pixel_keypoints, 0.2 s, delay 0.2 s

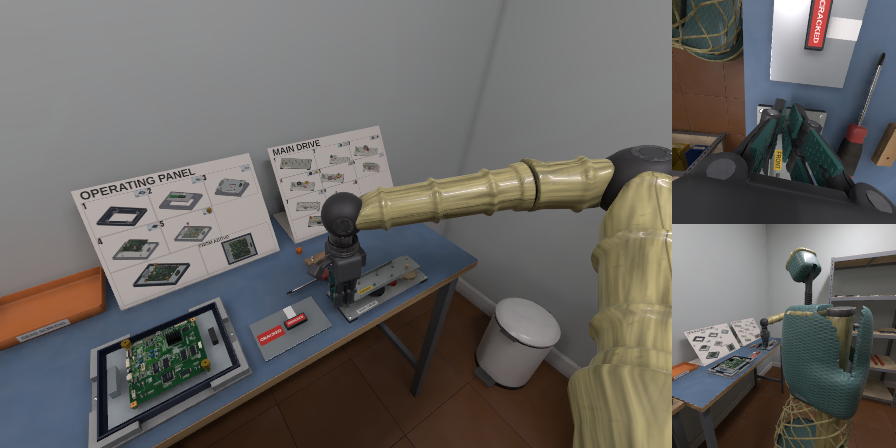R 14 171 711, 0 82 58, -37 -53 76, 8. Base. Head -20 35. Camera 606, 0 -81 -58

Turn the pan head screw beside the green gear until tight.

R505547508504608511505598504 B500500500
